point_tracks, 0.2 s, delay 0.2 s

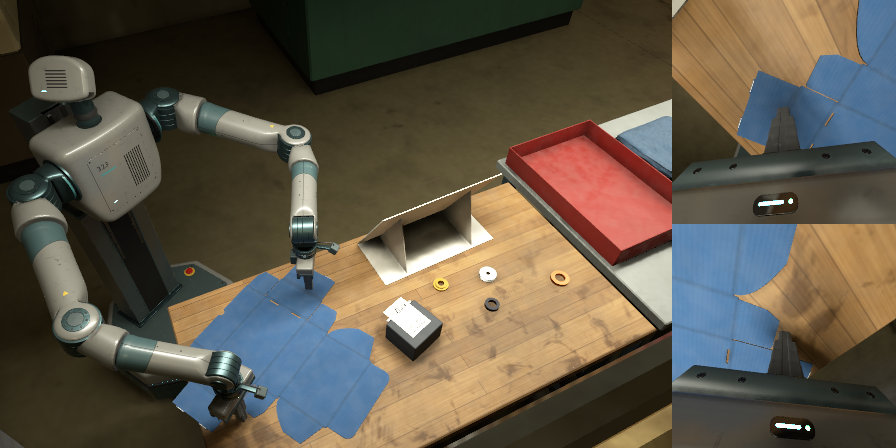R -248 503 1356, 2 67 74, -43 67 -60, 0. L -84 189 1606, 2 67 74, -3 74 -67, 0. Base. Camera 1348, -3 -67 -74
0: (232.7, 395.2, 1.268)
1: (242.6, 411.4, 1.362)
2: (238.5, 418.2, 1.350)
10: (305.6, 260.0, 1.517)
11: (307.8, 286.5, 1.599)
12: (308.2, 281.2, 1.612)
base: (0.000, 0.000, 0.000)

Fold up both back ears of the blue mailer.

0: (232.9, 396.4, 1.271)
1: (242.7, 412.5, 1.365)
2: (238.5, 419.3, 1.353)
10: (329.3, 274.1, 1.493)
11: (328.3, 299.7, 1.576)
12: (332.5, 295.5, 1.587)
